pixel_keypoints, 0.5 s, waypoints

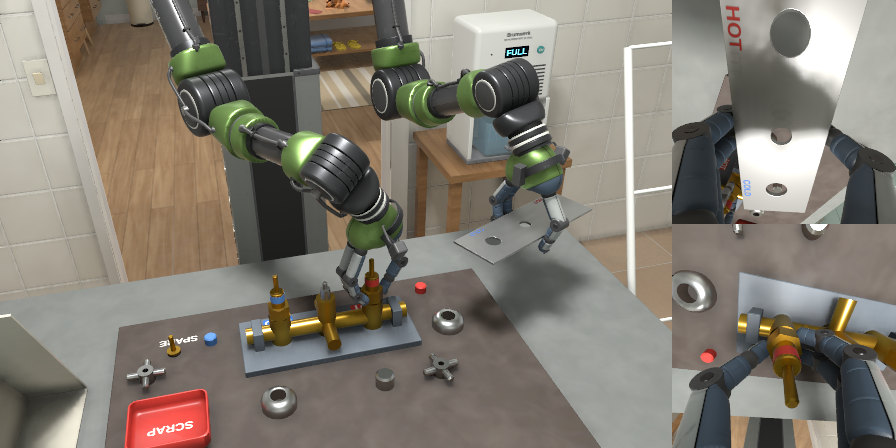R 57 104 993, -2 87 49, -87 22 -43, 23, tips 0 -21 144, 12 20 146, -12 18 146. L 303 15 1001, 4 85 52, 59 40 -70, 56, tips 0 38 145, 12 -35 146, -12 -35 146. Base. Camera 693, -4 -86 -51

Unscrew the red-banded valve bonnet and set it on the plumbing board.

R535495501535587503534603496t500501499i500499499m500500499 L696413499702525505672500494t500492499i500505499m500504500 B500500500
